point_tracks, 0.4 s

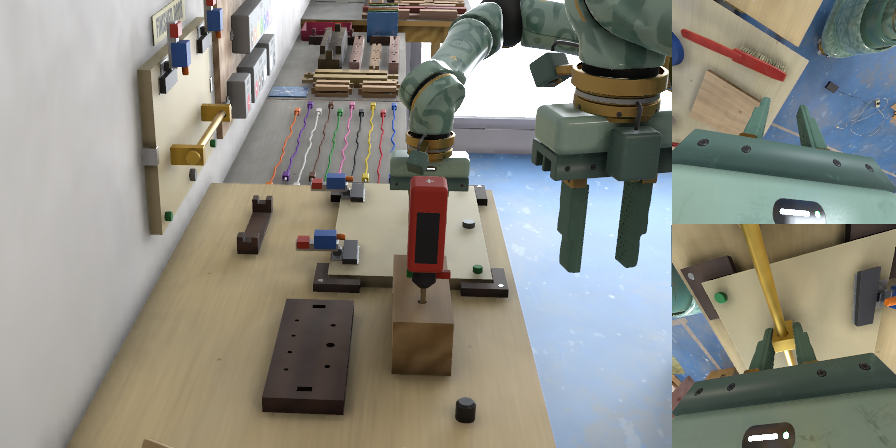R 133 14 1391, 0 94 34, -100 -2 6, 25. L 213 23 771, 0 92 38, 98 -8 18, 38. Base. Camera 593, 0 -92 -38
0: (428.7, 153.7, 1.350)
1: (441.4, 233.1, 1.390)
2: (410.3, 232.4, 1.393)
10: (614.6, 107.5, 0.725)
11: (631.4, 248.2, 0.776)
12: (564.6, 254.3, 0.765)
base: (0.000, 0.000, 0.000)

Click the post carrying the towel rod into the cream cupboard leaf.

0: (428.3, 158.7, 1.353)
1: (438.5, 238.0, 1.392)
2: (412.8, 237.4, 1.394)
10: (614.6, 108.0, 0.725)
11: (631.4, 248.7, 0.776)
12: (564.6, 254.8, 0.765)
